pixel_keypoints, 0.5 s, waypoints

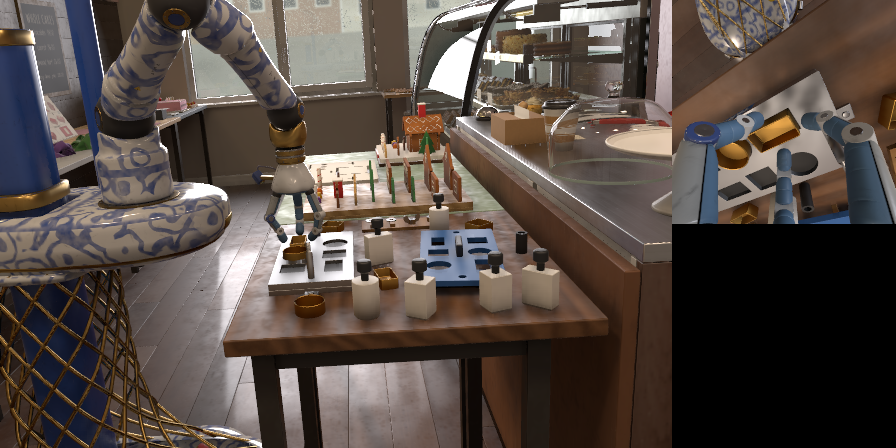R -78 19 1288, 8 96 27, 88 -20 44, 48, tips 0 -33 146, 26 15 146, -28 16 146. Base. Camera 411, -7 -96 -27

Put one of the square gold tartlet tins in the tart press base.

R468383529458474518487461537t500493501i509506501m493504501 B500500500
